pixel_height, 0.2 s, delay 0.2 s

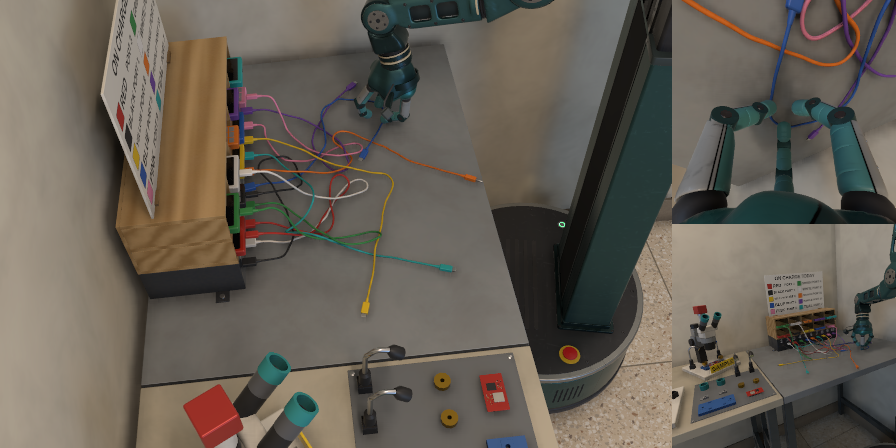R 21 1035 1110, -27 94 22, -72 -35 60, 23, tips 0 -19 152, 17 10 152, -17 10 152. Base. Camera 1058, -5 78 62, 100 6 0

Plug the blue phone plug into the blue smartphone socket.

R383104021501500499504t500494502i500500500m500500500 B500500500
